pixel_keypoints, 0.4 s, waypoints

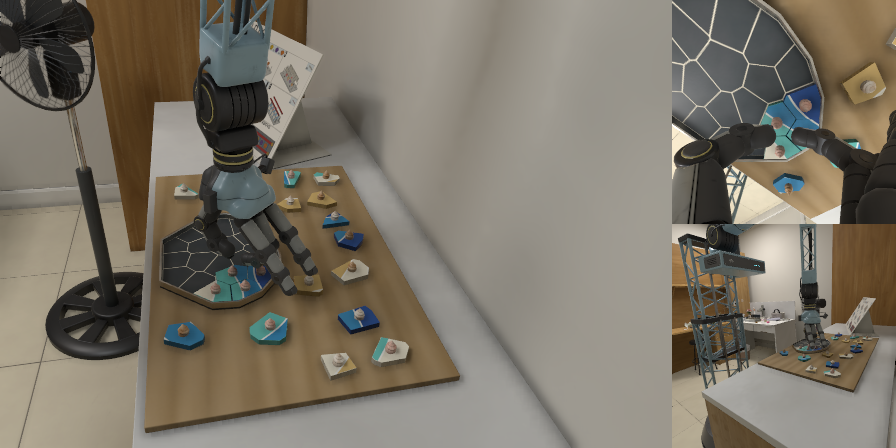R -165 58 913, -6 85 53, 86 31 -40, 17, tips 0 -22 158, 30 124 158, 0 19 160, -30 124 158. Base. Camera 615, 6 -84 -54

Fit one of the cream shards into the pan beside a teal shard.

R454450514443541505462543520t500501500i500500500m500500500r500501499 B500500500
